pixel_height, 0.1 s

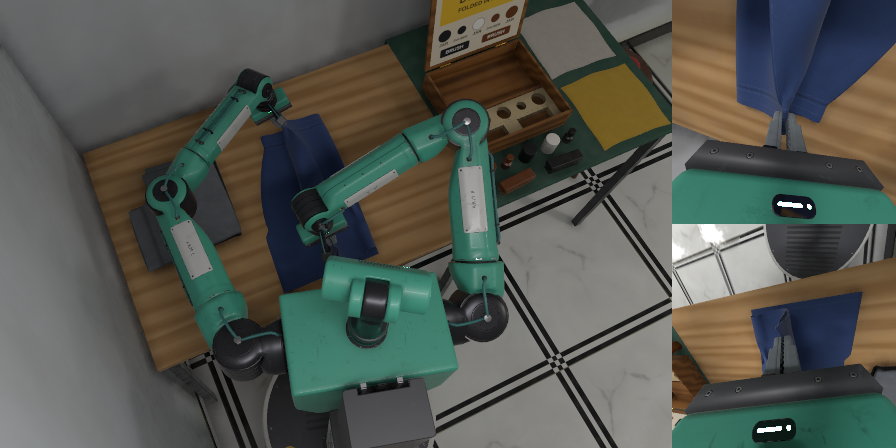R 24 1386 580, 22 97 7, -89 23 -39, 2. L -121 1460 976, 26 96 12, -87 28 -40, 8. Base. Camera 1559, 2 91 41, 100 -3 0

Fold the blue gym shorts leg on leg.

R321245153502501491499 L277123090504500490497 B500500500
